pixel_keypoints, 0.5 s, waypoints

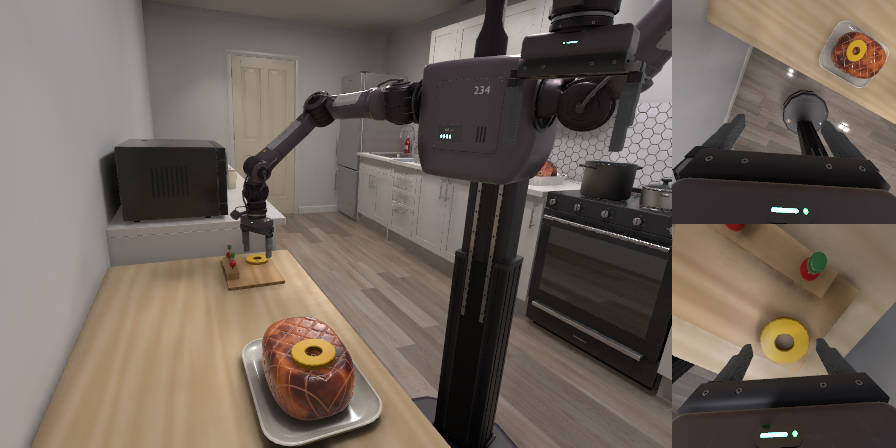R -269 93 1284, -3 96 27, -84 -17 51, 91. L 281 -108 472, -3 96 27, -70 -21 69, 110. Base. Camera 490, 3 -96 -27

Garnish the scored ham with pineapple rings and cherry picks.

R420498506433553506409543506 L741215499670367499784376499 B500500500
